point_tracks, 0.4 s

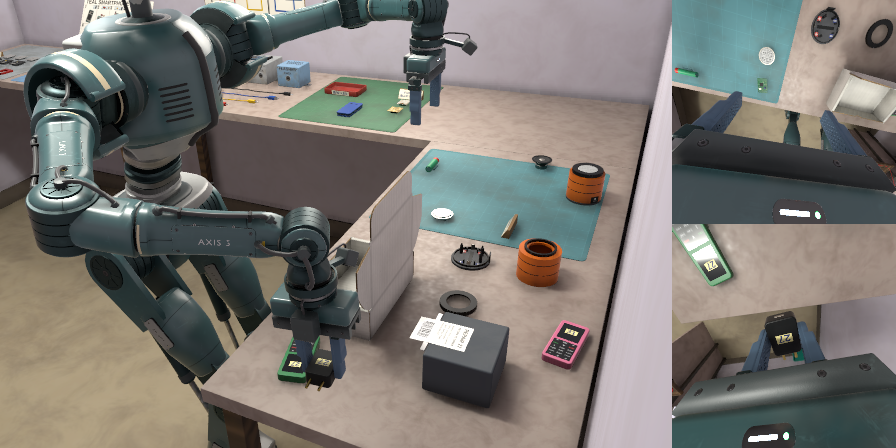R -18 199 878, 10 88 47, 93 9 -36, 38. L 189 -242 1313, 5 87 50, -44 46 -77, 110. Base. Camera 738, -5 -87 -49
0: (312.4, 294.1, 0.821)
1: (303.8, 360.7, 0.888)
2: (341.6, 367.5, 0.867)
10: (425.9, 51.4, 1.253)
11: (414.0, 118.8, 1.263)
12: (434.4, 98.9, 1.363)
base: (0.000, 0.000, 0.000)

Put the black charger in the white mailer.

0: (314.1, 294.3, 0.822)
1: (308.7, 361.5, 0.886)
2: (339.0, 367.0, 0.870)
10: (427.1, 51.8, 1.254)
11: (415.1, 119.2, 1.263)
12: (435.4, 99.4, 1.363)
base: (-0.017, -0.001, -0.023)
